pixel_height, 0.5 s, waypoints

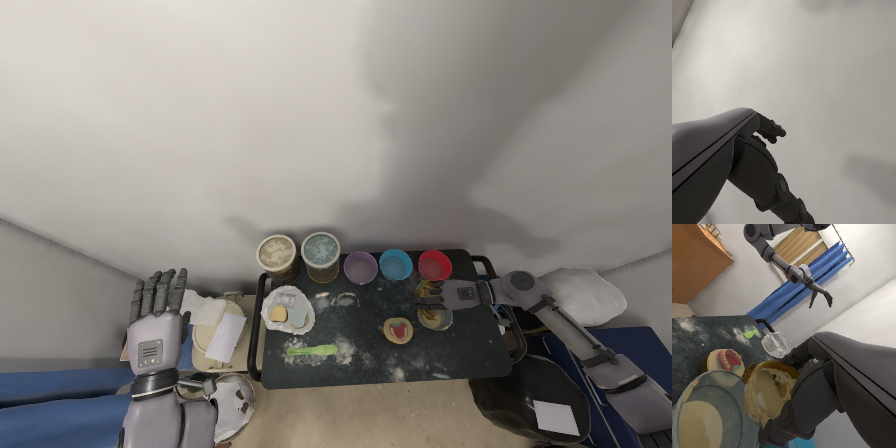R 290 719 165, -44 87 20, -89 -40 -22, 78, tips 15 -1 125, 25 95 127, 5 91 126, -12 43 55, -28 40 51. L -329 487 123, -30 49 82, -11 84 -54, 96, tips 15 12 123, 26 -105 124, 5 -106 125, -16 -106 122, -40 -102 103. Base. Head -10 58. Camera 852, 0 85 53, 100 0 0

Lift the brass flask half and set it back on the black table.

R427300129492500482486t502534499i499490501m500484498r500500500l500500500 L181295365499500500500 B500500500 E500500
